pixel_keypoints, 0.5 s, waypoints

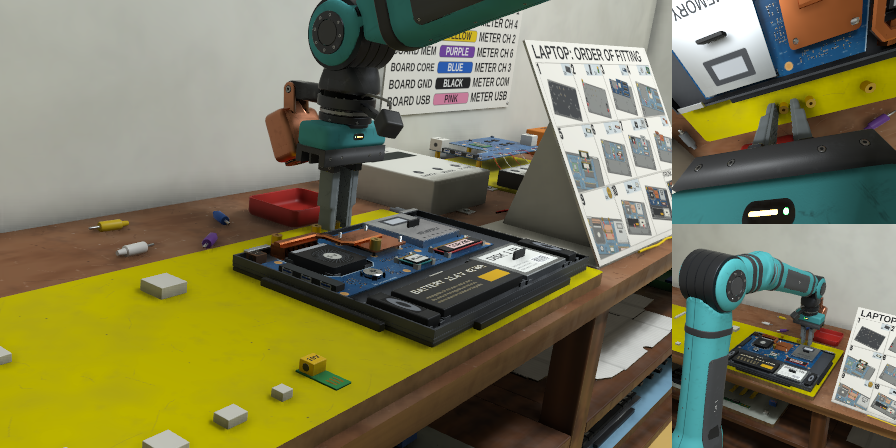R -1 -7 985, -10 96 26, -67 13 -73, 19. Camera 1086, 10 -96 -27

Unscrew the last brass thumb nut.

R511320489516468480486464501
